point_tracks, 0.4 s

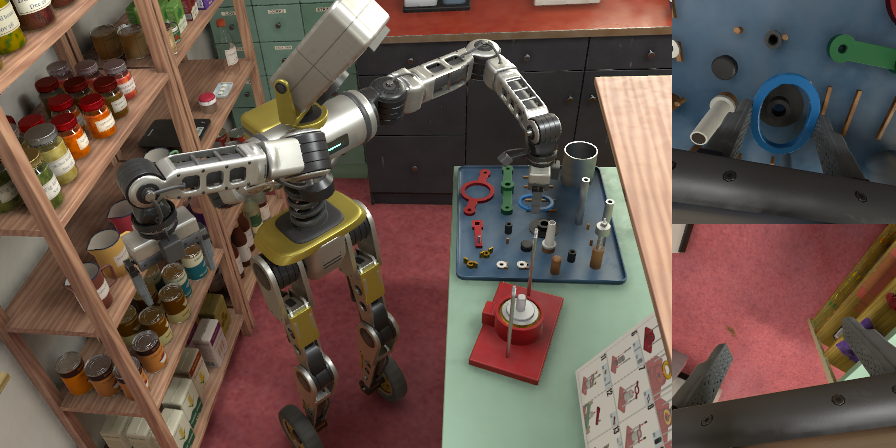R -268 95 1100, 11 75 65, 79 -46 40, 110. L 495 -60 1596, 12 75 65, 24 -66 71, 60. Base. Camera 2031, -11 -75 -65
0: (157.6, 226.1, 1.022)
1: (143.4, 297.9, 1.075)
2: (211.2, 260.1, 1.126)
10: (539.3, 159.6, 1.518)
11: (535.3, 188.8, 1.625)
12: (534.5, 209.3, 1.568)
base: (0.000, 0.000, 0.000)

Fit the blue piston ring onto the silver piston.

0: (157.5, 226.1, 1.022)
1: (143.3, 297.9, 1.075)
2: (211.1, 260.1, 1.126)
10: (529.3, 169.2, 1.437)
11: (526.4, 199.2, 1.544)
12: (523.2, 221.1, 1.488)
